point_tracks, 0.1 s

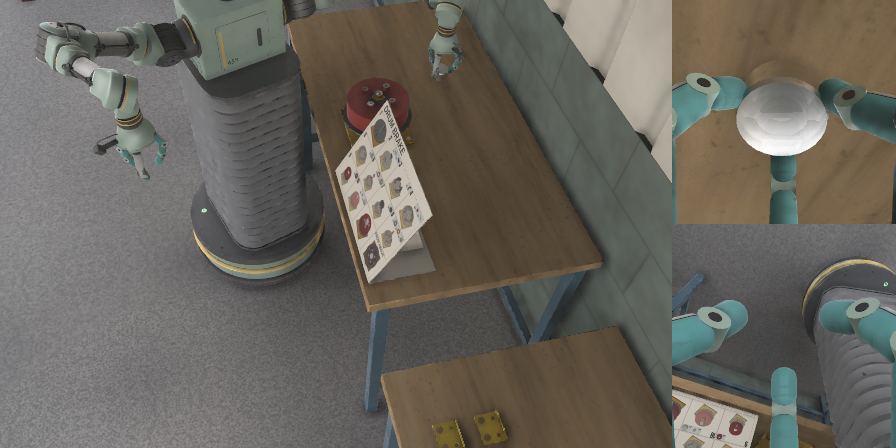R -468 -143 1611, 1 61 79, -16 -78 60, 50, tips 0 -33 147, 28 16 147, -28 17 146. L 355 -527 2227, 0 61 79, -47 70 -54, 49, tips 0 31 146, 29 -17 146, -28 -17 146. Base. Camera 1518, 0 -61 -80
0: (132.7, 129.6, 1.516)
1: (144.8, 175.3, 1.590)
2: (145.2, 154.6, 1.632)
3: (0.000, -0.033, 0.147)
4: (0.028, 0.016, 0.147)
5: (-0.028, 0.017, 0.146)
10: (444.0, 38.7, 2.131)
11: (435.6, 73.9, 2.208)
12: (443.3, 62.3, 2.245)
13: (0.000, 0.031, 0.146)
14: (0.029, -0.017, 0.146)
15: (-0.028, -0.017, 0.146)
base: (0.000, 0.000, 0.000)

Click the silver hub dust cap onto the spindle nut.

0: (132.6, 129.7, 1.516)
1: (144.8, 175.4, 1.590)
2: (145.2, 154.6, 1.632)
3: (0.000, -0.034, 0.147)
4: (0.029, 0.016, 0.147)
5: (-0.028, 0.017, 0.147)
10: (444.2, 37.5, 2.127)
11: (436.4, 71.5, 2.208)
12: (442.5, 62.4, 2.237)
13: (0.000, 0.005, 0.135)
14: (-0.004, 0.003, 0.128)
15: (0.004, 0.002, 0.129)
